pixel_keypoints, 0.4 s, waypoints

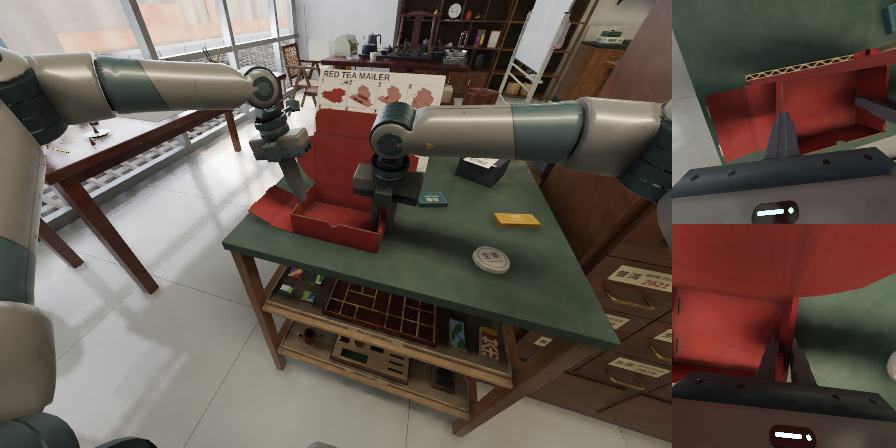R 110 7 617, 6 61 79, 94 22 -24, 19. L -89 -71 650, 24 74 63, 92 4 -40, 0. Base. Head 13 41. Camera 432, 0 -76 -65

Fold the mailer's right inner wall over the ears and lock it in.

R549452503540502499548504506 L448397506470460503460460507 B500500499 E500500
